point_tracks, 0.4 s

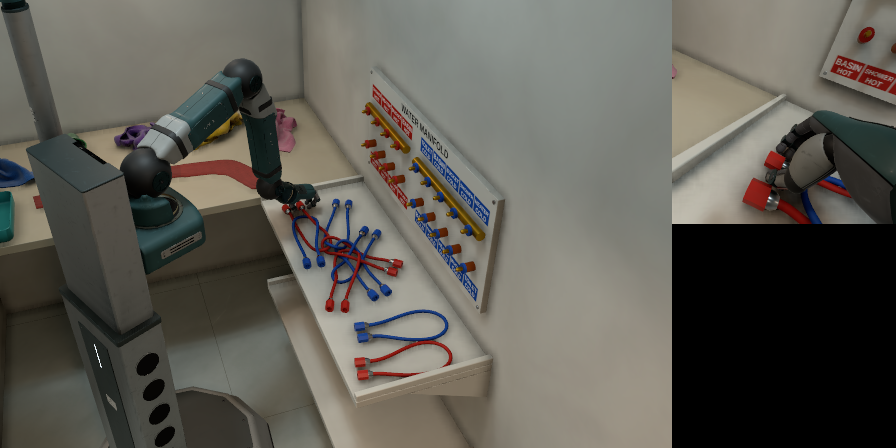R -108 -58 2184, -9 47 88, 90 -33 27, 28, tips 15 25 125, 21 69 125, 4 69 125. Base. Camera 2046, 0 -81 -59
0: (302.1, 184.4, 2.079)
1: (293.2, 207.0, 2.178)
2: (307.4, 201.9, 2.191)
3: (0.015, 0.025, 0.125)
4: (0.021, 0.069, 0.125)
5: (0.004, 0.069, 0.125)
base: (0.000, 0.000, 0.000)

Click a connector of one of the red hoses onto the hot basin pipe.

0: (302.1, 184.4, 2.078)
1: (294.4, 206.5, 2.178)
2: (306.2, 202.3, 2.189)
3: (0.015, 0.028, 0.125)
4: (0.021, 0.058, 0.125)
5: (0.004, 0.057, 0.126)
